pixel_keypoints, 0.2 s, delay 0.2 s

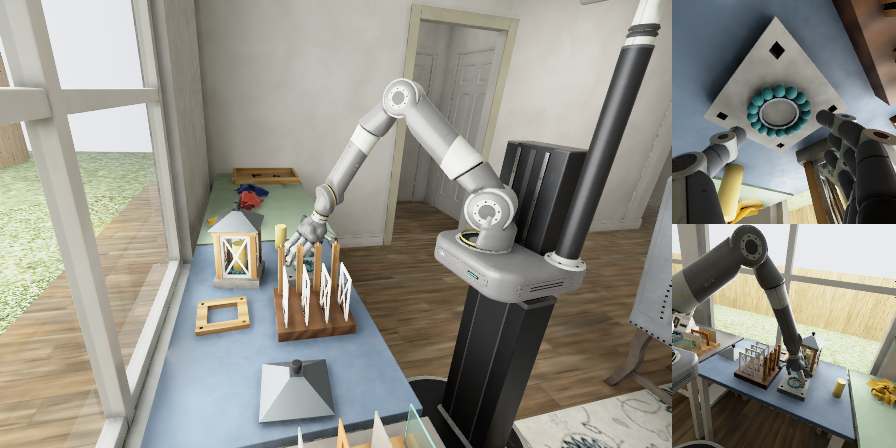R -131 126 1268, -39 82 42, -53 17 -83, 110, tips 0 -63 174, 30 51 178, 0 71 178, -30 71 178. Base. Camera 665, 6 -93 -36

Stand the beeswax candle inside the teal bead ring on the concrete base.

R470489518471519523448533520t500492502i500518500m500500500r500500500 B500500500
